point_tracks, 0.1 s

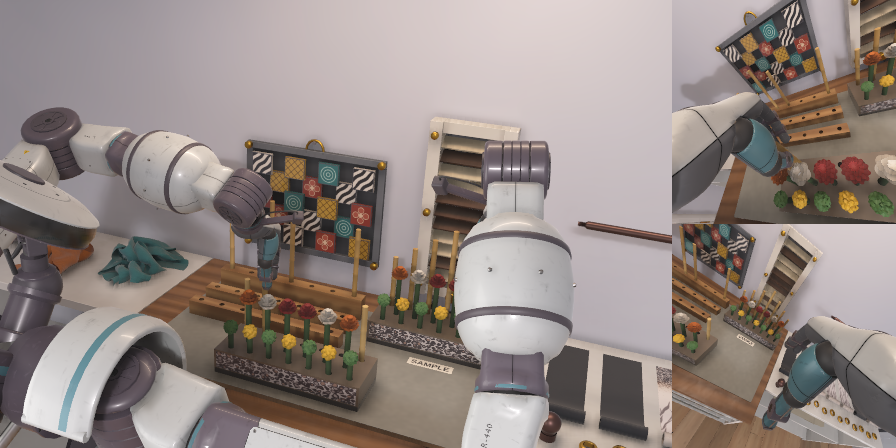R 248 91 1112, -5 93 38, 36 -34 87, 119, tips 21 -14 152, 30 130 154, 6 130 155. L -141 110 1434, 0 91 40, -3 40 -91, 17, tips 22 -41 152, 30 -79 153, 6 -79 152. Base. Camera 860, 5 -93 -38
0: (500.1, 210.2, 1.067)
1: (482.3, 298.4, 1.051)
2: (496.2, 263.1, 1.172)
3: (0.021, -0.014, 0.152)
4: (0.030, 0.130, 0.154)
5: (0.006, 0.130, 0.155)
10: (264.2, 223.0, 1.386)
11: (265.7, 280.3, 1.417)
12: (267.8, 271.8, 1.451)
13: (0.022, -0.041, 0.152)
14: (0.030, -0.079, 0.153)
15: (0.006, -0.079, 0.152)
base: (0.000, 0.000, 0.000)

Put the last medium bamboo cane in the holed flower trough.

10: (264.2, 223.0, 1.386)
11: (265.6, 280.8, 1.415)
12: (268.0, 271.1, 1.454)
13: (0.021, -0.040, 0.153)
14: (0.030, -0.082, 0.154)
15: (0.006, -0.082, 0.153)
